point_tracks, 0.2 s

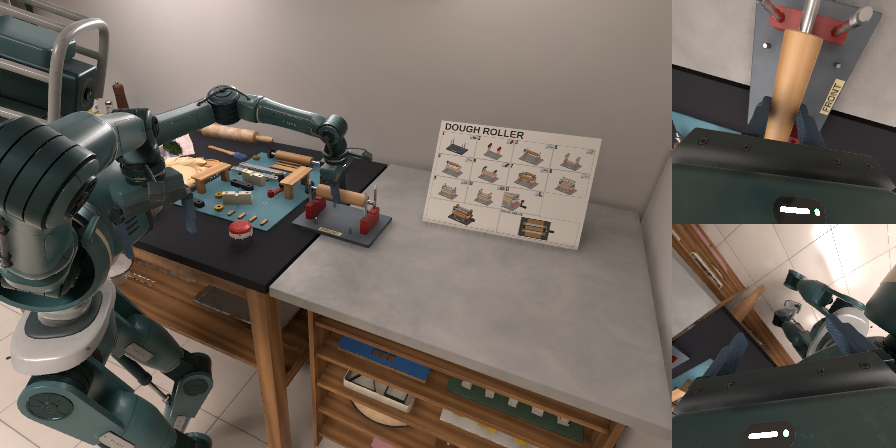R -323 25 797, 0 85 52, -70 37 -61, 110. L 12 -84 1233, 9 74 67, -46 63 -63, 35. Base. Camera 1573, 0 -85 -52
0: (145.4, 177.6, 0.735)
1: (191.9, 223.8, 0.837)
2: (124.9, 251.2, 0.758)
10: (335.3, 158.3, 1.152)
11: (334.8, 199.2, 1.216)
12: (343.6, 187.9, 1.250)
base: (0.000, 0.000, 0.000)

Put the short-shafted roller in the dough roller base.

0: (145.2, 177.7, 0.735)
1: (191.8, 223.8, 0.837)
2: (124.7, 251.2, 0.758)
10: (336.1, 160.6, 1.156)
11: (337.9, 197.5, 1.230)
12: (341.1, 193.4, 1.243)
